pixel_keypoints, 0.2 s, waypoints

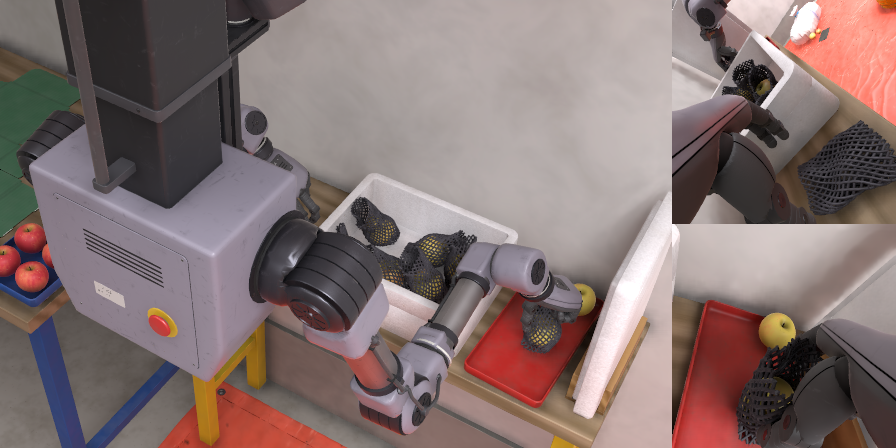R 387 175 1745, -3 73 69, 89 -29 34, 63, tips 15 8 125, 24 87 125, 5 86 125, -11 40 63, -27 38 57. L -92 -25 1878, 12 56 82, -82 -41 40, 82, tips 15 2 124, 25 -95 126, 5 -95 126, -11 -40 66, -27 -38 59. Base. Camera 1376, 3 -73 -69

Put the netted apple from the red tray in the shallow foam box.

R719573501690649502722630500t500506500i500496500m500496500r500501497l500501498 L443426500434466499473495501t500500500i500500500m500500500r500500500l500500500
